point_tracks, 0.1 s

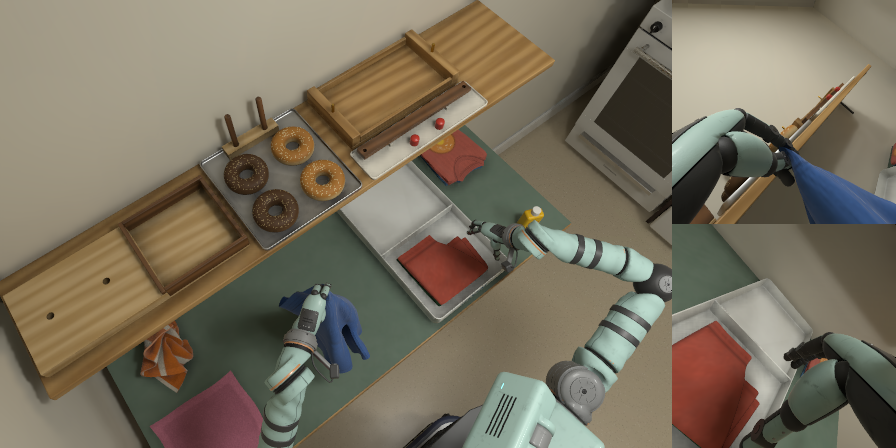R 397 54 1370, 1 45 90, -62 -70 35, 81, tips 13 -10 103, 18 89 104, 3 90 105. L -26 141 1065, 18 -33 93, -16 92 36, 0, tips 11 -46 102, 19 -50 106, 4 -30 100. Base. Camera 1473, -1 -45 -89
0: (494.9, 223.2, 1.263)
1: (496.4, 256.6, 1.352)
2: (469.4, 229.8, 1.388)
3: (0.013, -0.010, 0.103)
4: (0.018, 0.089, 0.104)
5: (0.003, 0.090, 0.105)
10: (309.6, 319.5, 0.954)
11: (321.8, 294.6, 1.069)
12: (323.2, 286.3, 1.062)
13: (0.011, -0.046, 0.102)
14: (0.019, -0.050, 0.106)
15: (0.004, -0.030, 0.100)
base: (0.000, 0.000, 0.000)

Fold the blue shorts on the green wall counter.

0: (495.0, 223.2, 1.263)
1: (496.5, 256.6, 1.352)
2: (469.5, 229.8, 1.388)
10: (308.8, 315.7, 0.962)
11: (324.6, 292.0, 1.075)
12: (326.6, 283.9, 1.068)
13: (0.018, -0.075, 0.082)
14: (0.016, -0.024, 0.092)
15: (0.005, -0.027, 0.098)
